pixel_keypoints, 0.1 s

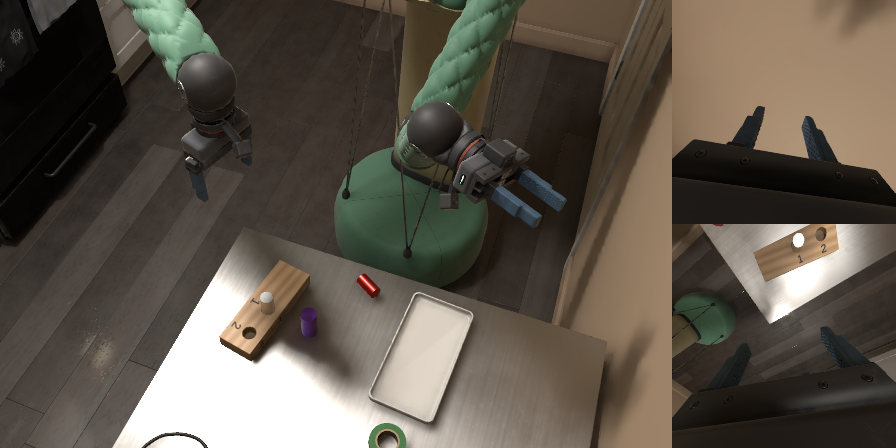R -195 -85 1208, 0 62 79, -63 61 -48, 98. L 292 -21 971, 67 59 -45, 72 -37 58, 53. Camera 1145, 0 -62 -79

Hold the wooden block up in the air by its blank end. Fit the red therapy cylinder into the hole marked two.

R388373510424421505369469513 L641420538707491525676496524
